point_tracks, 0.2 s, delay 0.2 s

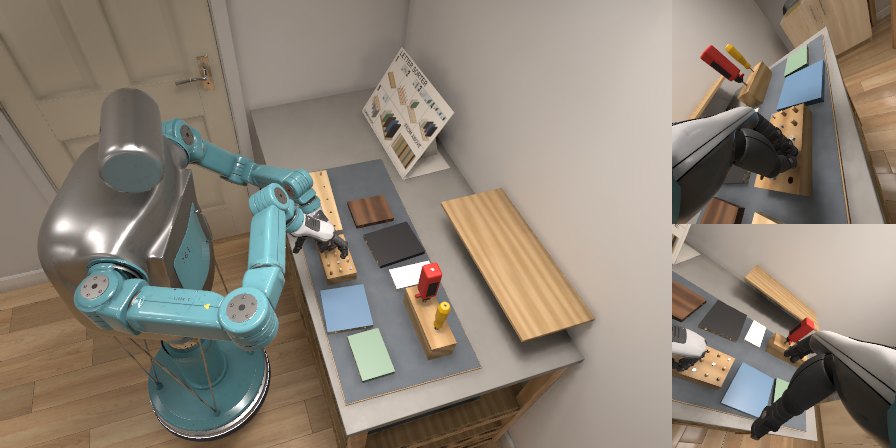R -42 67 1186, 0 63 78, 100 3 -2, 96, tips 15 -12 123, 21 106 124, 4 106 125. L -40 70 1436, -1 63 78, -76 -50 40, 0, tips 15 -40 124, 24 -51 126, 6 -55 126. Base. Camera 1219, 0 -63 -78
0: (317.2, 219.2, 1.093)
1: (295.6, 248.7, 1.188)
2: (341.4, 250.1, 1.185)
3: (0.015, -0.012, 0.123)
4: (0.021, 0.106, 0.124)
5: (0.004, 0.106, 0.125)
10: (321.3, 220.9, 1.343)
11: (319.5, 244.0, 1.440)
12: (324.4, 247.4, 1.432)
13: (0.015, -0.040, 0.124)
14: (0.024, -0.051, 0.126)
15: (0.006, -0.055, 0.126)
base: (0.000, 0.000, 0.000)

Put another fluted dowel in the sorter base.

0: (317.2, 219.3, 1.093)
1: (295.7, 248.8, 1.188)
2: (341.5, 250.2, 1.185)
10: (321.2, 218.5, 1.334)
11: (319.4, 241.9, 1.432)
12: (324.3, 245.3, 1.424)
13: (0.016, -0.043, 0.123)
14: (0.023, -0.051, 0.125)
15: (0.006, -0.053, 0.124)
